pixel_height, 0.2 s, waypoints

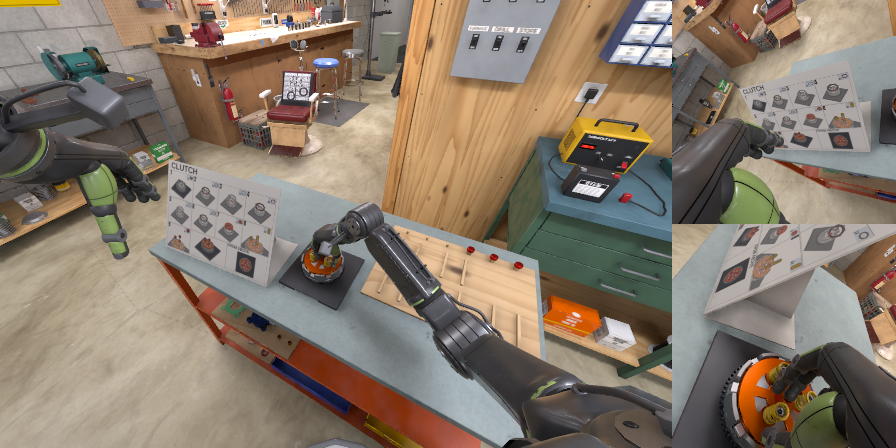R -25 556 462, 0 100 -2, -73 1 69, 34, tips 15 22 125, 24 70 125, 6 72 125, -10 41 61, -22 40 55. L -277 231 264, 1 100 0, 22 0 -97, 96, tips 15 12 123, 21 -106 124, 4 -106 125, -13 -107 122, -28 -104 102. Base. Camera 657, 0 67 74, 100 0 0

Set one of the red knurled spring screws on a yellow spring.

R329254118500504500499t500501500i500500500m500499500r500499505l501499504 L135217426 B500500500
